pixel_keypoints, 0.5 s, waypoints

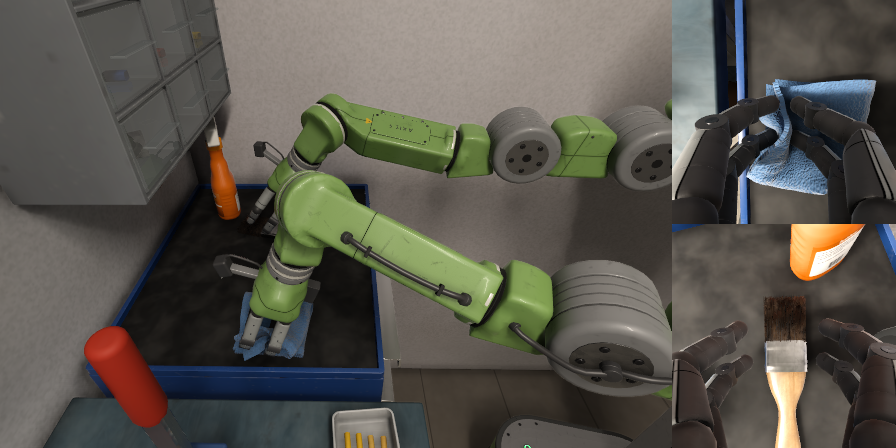R -143 -24 770, -53 57 63, 27 -60 76, 64, tips 18 -40 147, 18 39 146, -18 40 147, -18 -40 146. L -114 165 557, -36 73 58, 4 -61 79, 9, tips 18 13 146, 18 -12 147, -18 -14 147, -18 12 147. Camera 502, -1 -79 -61

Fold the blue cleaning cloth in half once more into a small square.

R457426500422500497439464503t500500500i500500500m500500500r500500500 L445590491427645506421687476t500509500i500490500m500491499r500518500
